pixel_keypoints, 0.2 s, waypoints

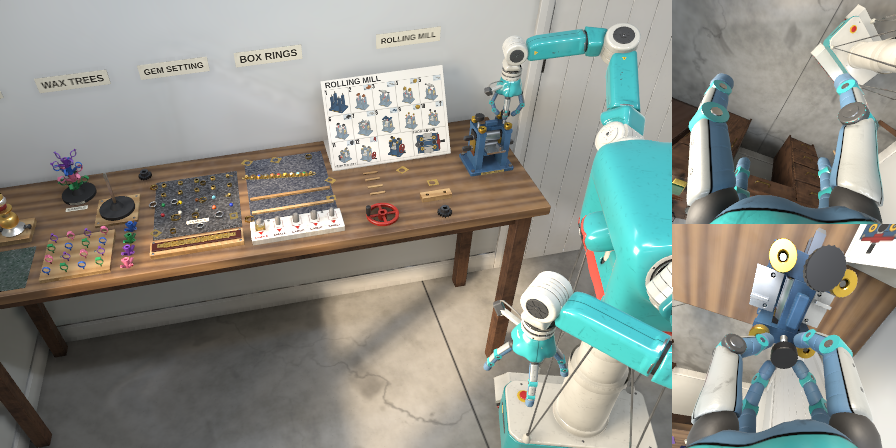R 544 -359 1937, 6 73 68, 24 -67 70, 34, tips 0 -24 124, 23 0 123, 0 23 123, -23 0 123. L 374 285 1188, 4 74 67, 13 -67 74, 126, tips 0 73 123, 73 0 123, 0 -73 123, -73 0 123. Base. Camera 1252, -5 -74 -67

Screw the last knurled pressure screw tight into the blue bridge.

R672282500667338502667326498i499500500m500500500r501500500 L698657500 B500500500
